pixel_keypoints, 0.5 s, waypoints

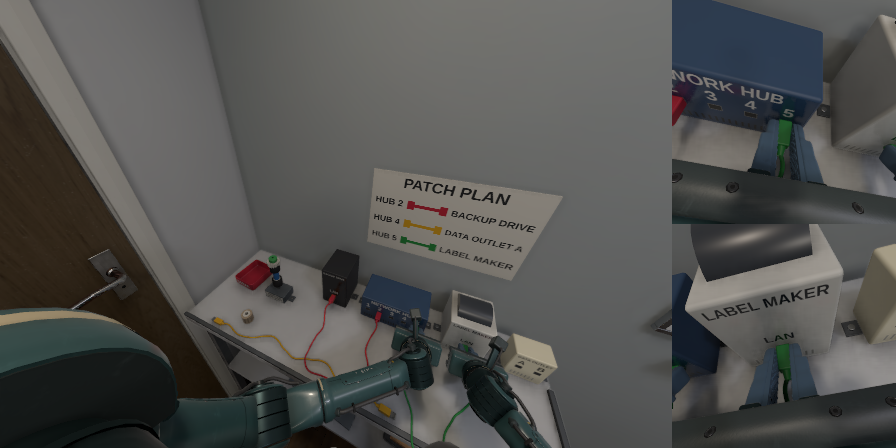R 352 344 608, 32 9 94, 91 23 -33, 13. L 233 313 655, 34 10 94, 91 22 -35, 14. Base. Camera 1436, 0 -83 -55

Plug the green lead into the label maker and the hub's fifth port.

R640722500618681505638693495 L578684500587664495569653505 B500500500
